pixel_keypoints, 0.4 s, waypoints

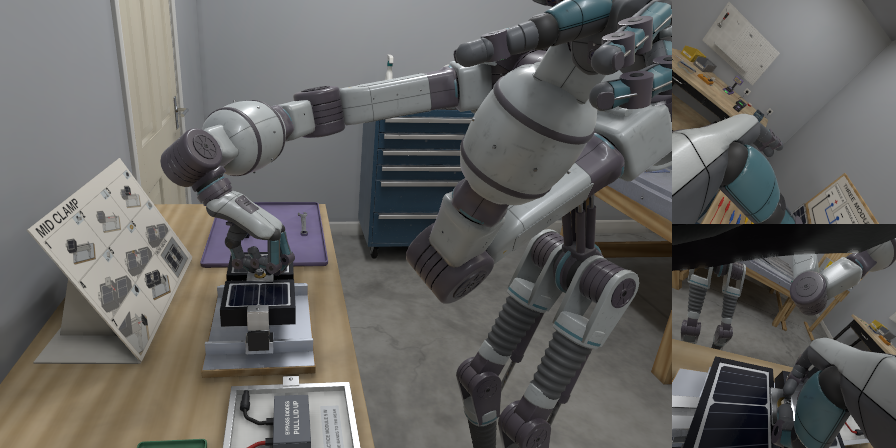R -145 96 984, -1 93 37, 94 14 -31, 5, tips 24 40 133, 27 77 135, 9 54 92. L 156 -129 403, -88 36 -31, -44 -35 83, 119, tips 21 14 152, 30 -130 154, 6 -130 154. Base. Camera 612, 3 -92 -39

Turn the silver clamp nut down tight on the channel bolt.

R421486497419572498429573502t500500500i500500500m500500500 L801197502t500500500i500500500m500500500 B500500500
